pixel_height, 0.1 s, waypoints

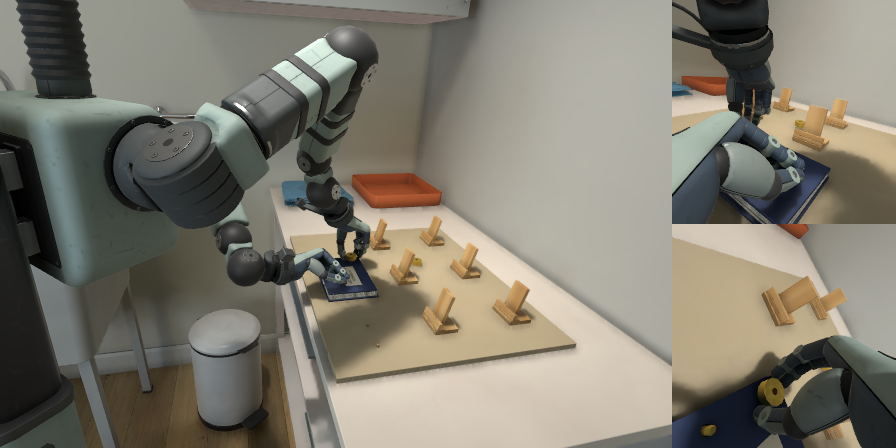R 53 425 850, 0 100 1, 78 -1 62, 30, tips 13 18 104, 20 60 105, 5 60 106, -8 34 55. L 33 415 723, 87 46 -15, -28 24 -93, 0, tips 11 -34 104, 18 -40 105, 3 -41 105, -10 -41 101. Base. Camera 472, 2 38 92, 100 -4 0

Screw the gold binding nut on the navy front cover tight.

R350253046500491500493t500503501i500497500m500496500r500500500 L343279050501501501500t501496499i500498500m500501500r499499501 B500500500
